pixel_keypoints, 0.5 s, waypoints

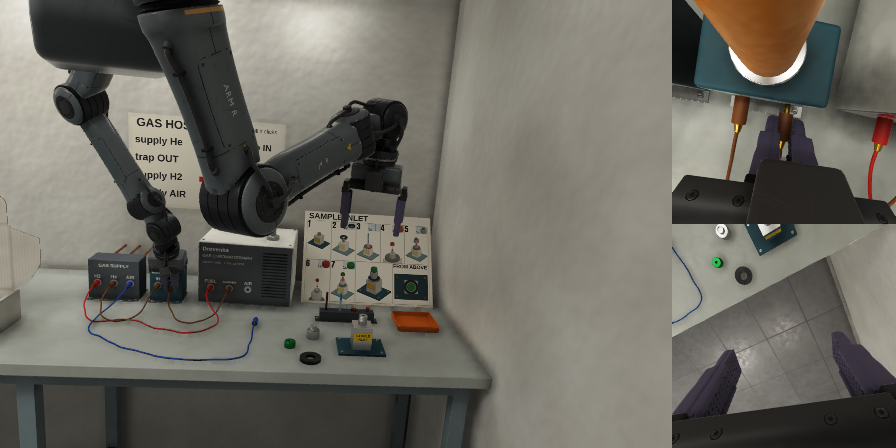R 68 2 964, -10 95 29, 98 15 -16, 94. L -475 179 1402, -10 80 59, 99 6 9, 13. Base. Camera 1373, 8 -97 -21

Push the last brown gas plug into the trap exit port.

R541411500 L332541506341589506333588507
